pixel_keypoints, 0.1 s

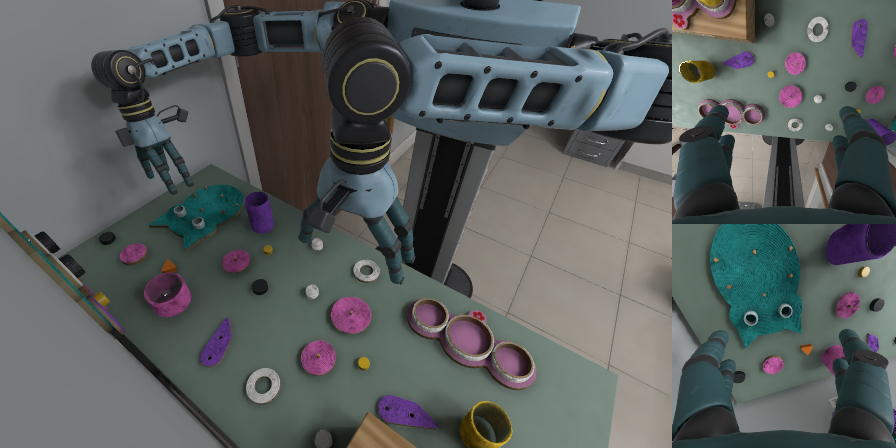R -370 -104 756, 13 81 57, 70 33 -63, 112, tips 19 -66 131, 19 66 131, -19 66 131, -19 -66 131. L 25 26 445, 1 70 72, -87 -35 35, 112, tips 19 66 131, 19 -66 131, -19 -66 131, -19 66 131. Base. Camera 618, -1 -70 -72

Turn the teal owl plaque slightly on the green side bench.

R303390469312446478345478505t500500500i500500500m500500500r500500500 L523416500476501500566558500 B500500500
